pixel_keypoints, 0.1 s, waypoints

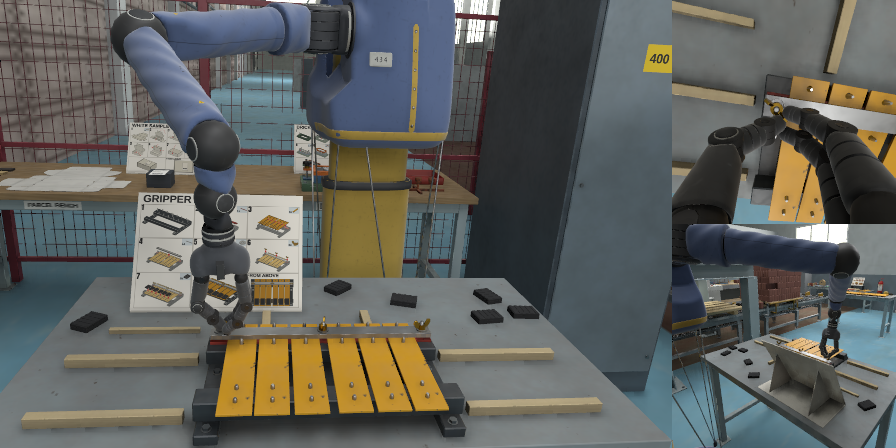R -223 196 1039, -2 92 39, 98 -6 20, 0, tips 0 -9 176, 15 8 178, -15 4 177. Base. Camera 607, 5 -95 -30

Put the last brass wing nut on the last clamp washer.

R383565499382646500392645497t500505497i500495498m500497499 B500500500
